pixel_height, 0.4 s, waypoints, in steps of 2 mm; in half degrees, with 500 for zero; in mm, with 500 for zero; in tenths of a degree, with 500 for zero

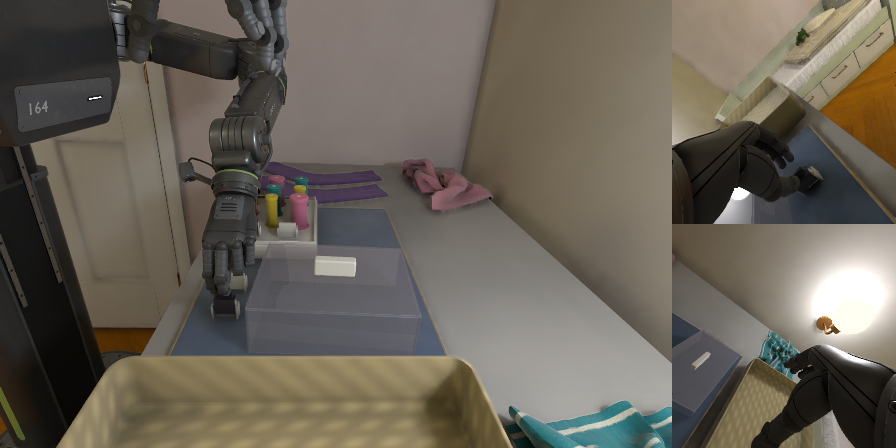R -91 9 285, 0 100 0, 99 0 -13, 81, tips 13 -10 103, 18 89 104, 3 90 105, -11 90 102, -24 88 86. L -139 296 419, 1 99 -10, -5 10 99, 17, tips 13 -25 104, 20 -54 105, 5 -54 105, -8 -34 55, -18 -33 50. Base. Camera 1143, 2 43 90, 100 -5 0

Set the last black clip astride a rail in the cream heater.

R204051567 L223289417499500500485t500494500i500509500m500508500r500500500l500500500 B500500500
